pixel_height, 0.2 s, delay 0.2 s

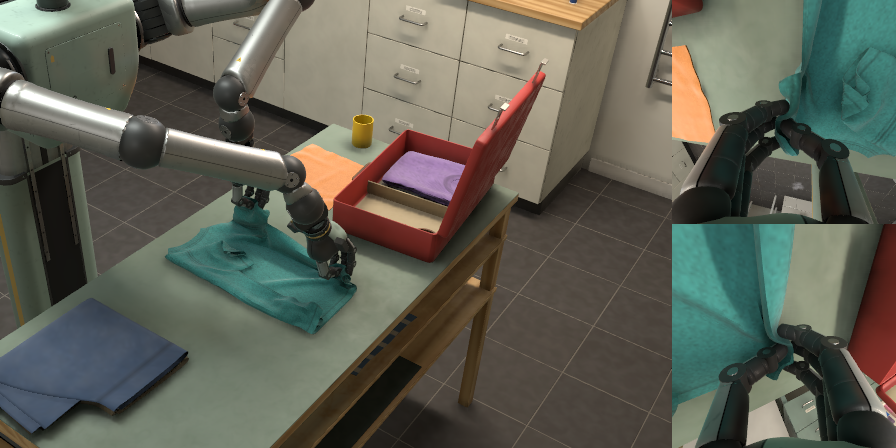R 60 1153 1461, 34 90 28, 48 -42 77, 0, tips 0 -5 142, 23 2 144, 0 13 148, -23 1 144. L -147 1094 1623, 11 98 17, -61 20 -76, 0, tips 0 5 142, 23 -3 144, 0 -13 148, -23 -2 144. Base. Camera 1190, 3 58 82, 100 -5 0

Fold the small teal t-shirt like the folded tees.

R336270039506502496499t500508496i500499499m500487496r500500500 L244206096506494494499t500492496i500501499m500513496r500500500 B500500500
